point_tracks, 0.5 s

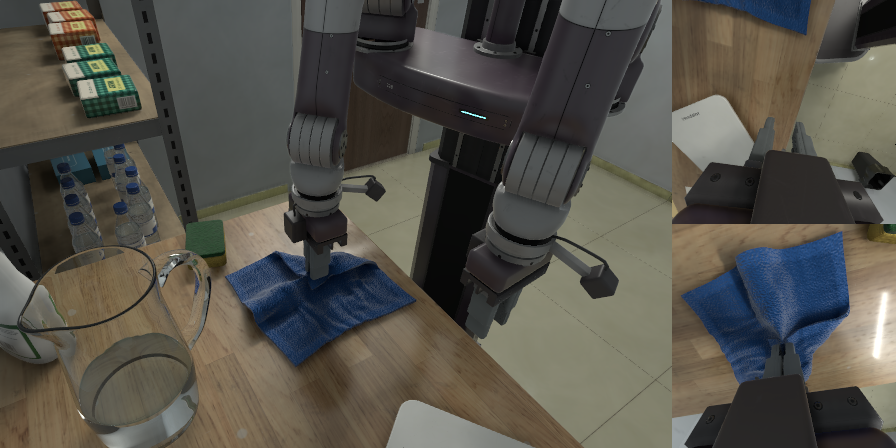R -30 68 695, -3 78 62, -49 -55 67, 7. L 193 120 558, -2 78 62, 82 -34 46, 28. Camera 532, 3 -79 -62
0: (316.1, 204.7, 0.621)
1: (319.7, 271.3, 0.686)
2: (312.0, 261.0, 0.704)
10: (513.2, 246.5, 0.483)
11: (499.1, 309.0, 0.569)
12: (474.2, 325.6, 0.547)

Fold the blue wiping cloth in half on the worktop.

0: (316.0, 220.5, 0.626)
1: (324.8, 290.1, 0.683)
2: (307.3, 270.5, 0.716)
10: (513.2, 247.1, 0.483)
11: (499.1, 309.5, 0.569)
12: (474.2, 326.1, 0.547)
